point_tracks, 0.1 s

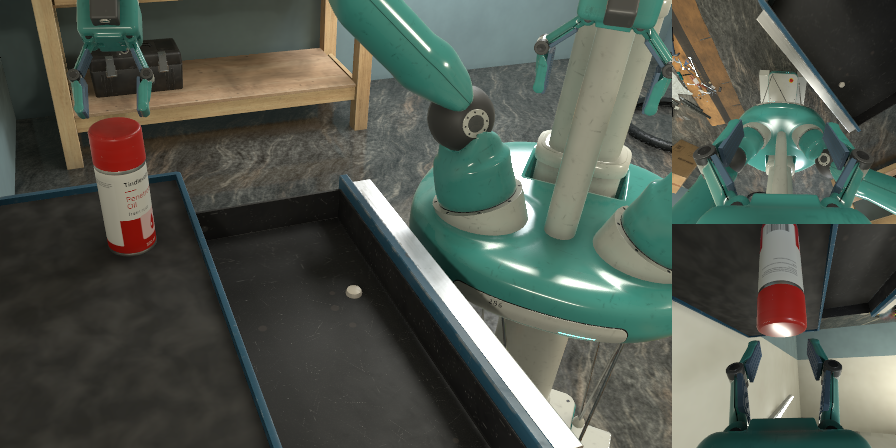R -272 -144 817, 8 98 -17, 99 -5 15, 59. L 266 -128 695, -4 82 57, -91 -26 31, 96. Camera 1521, 4 -82 -57
0: (109.3, 13.3, 0.837)
1: (77.6, 105.7, 0.811)
2: (145.1, 103.9, 0.823)
10: (625.2, -19.8, 0.626)
11: (535.5, 87.9, 0.713)
12: (651.2, 111.1, 0.676)

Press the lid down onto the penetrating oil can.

0: (109.6, 13.4, 0.838)
1: (95.0, 105.3, 0.814)
2: (128.4, 104.4, 0.820)
